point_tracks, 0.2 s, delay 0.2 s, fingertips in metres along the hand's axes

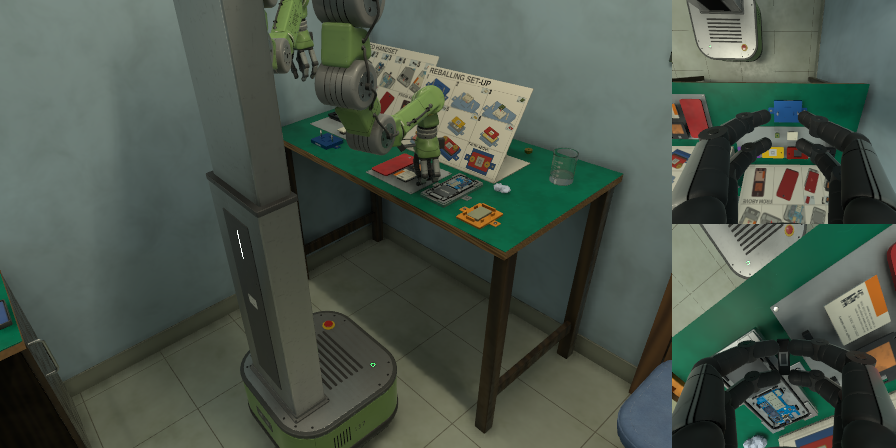R 279 -136 1553, 8 84 54, -12 -53 84, 8, tips 18 -12 130, 18 12 130, -18 12 130, -18 -12 131. L -110 -517 1736, 9 84 54, -60 -39 70, 29, tips 18 23 146, 18 -23 146, -18 -22 146, -18 23 146. Base. Camera 1585, -8 -84 -54
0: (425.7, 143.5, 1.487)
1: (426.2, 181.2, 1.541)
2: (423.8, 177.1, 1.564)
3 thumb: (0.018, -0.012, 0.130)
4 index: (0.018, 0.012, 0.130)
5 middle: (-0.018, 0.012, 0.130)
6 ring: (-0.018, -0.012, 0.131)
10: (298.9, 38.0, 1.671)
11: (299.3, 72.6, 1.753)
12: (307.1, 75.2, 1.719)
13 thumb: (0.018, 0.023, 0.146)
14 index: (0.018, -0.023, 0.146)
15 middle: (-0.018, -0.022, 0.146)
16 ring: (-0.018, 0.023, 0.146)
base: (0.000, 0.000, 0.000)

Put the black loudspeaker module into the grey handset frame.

0: (433.7, 149.3, 1.451)
1: (431.2, 187.1, 1.509)
2: (433.9, 184.2, 1.523)
3 thumb: (0.018, -0.008, 0.128)
4 index: (0.018, 0.005, 0.127)
5 middle: (-0.018, 0.005, 0.126)
6 ring: (-0.018, -0.004, 0.127)
